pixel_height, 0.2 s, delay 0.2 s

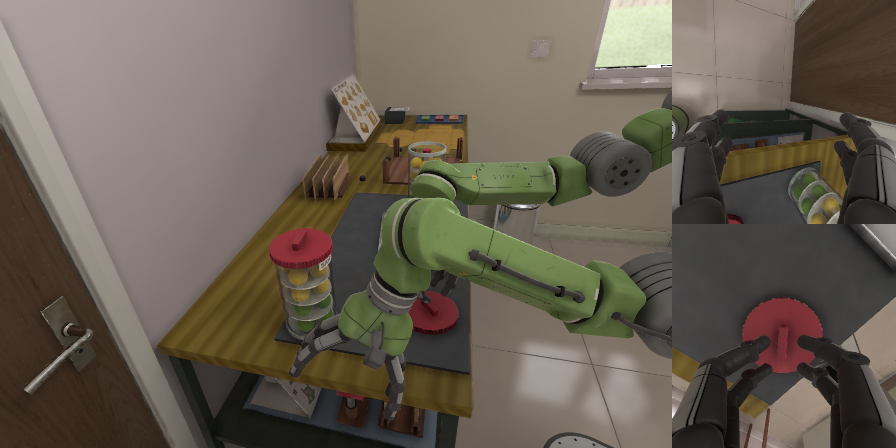R 165 552 647, 0 100 0, 90 0 44, 29, tips 19 -22 146, 18 23 146, -18 23 147, -18 -22 147. L -23 459 355, -42 91 -6, -89 -39 23, 125, tips 19 71 147, 18 -71 147, -18 -70 147, -18 70 147. Base. Camera 632, -4 50 87, 100 8 0

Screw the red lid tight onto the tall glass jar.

R428299051500500500501t500500500i500501500m500500500r500501500 L345379174500500500499t500499500i500500500m500500500r500500500 B500500500
